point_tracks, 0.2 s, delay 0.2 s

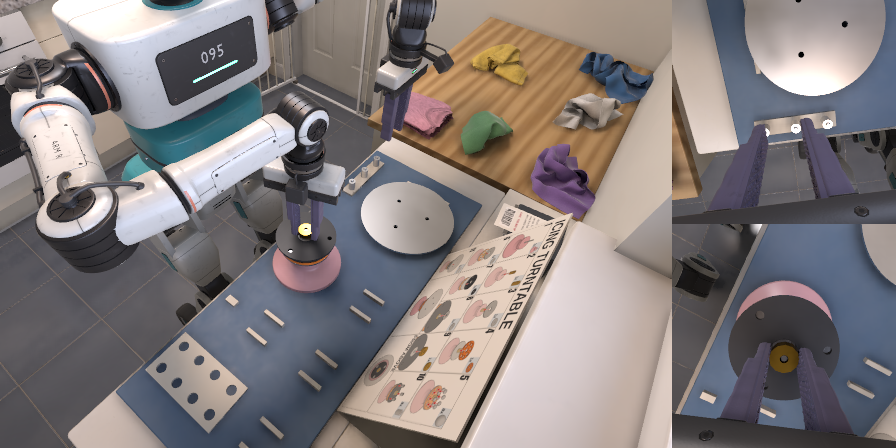R -59 11 770, -4 62 78, 95 26 -16, 29. L 126 -213 892, -4 62 78, -60 61 -51, 36. Base. Camera 746, 4 -62 -78
0: (303.4, 185.3, 0.676)
1: (293.0, 225.2, 0.774)
2: (316.8, 231.8, 0.766)
10: (399.9, 80.1, 0.798)
11: (384.3, 134.5, 0.877)
12: (397.5, 122.4, 0.906)
base: (0.000, 0.000, 0.000)

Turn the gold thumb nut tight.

0: (303.5, 184.3, 0.676)
1: (289.5, 223.3, 0.775)
2: (320.5, 231.9, 0.765)
10: (399.8, 80.0, 0.798)
11: (384.2, 134.4, 0.877)
12: (397.4, 122.3, 0.906)
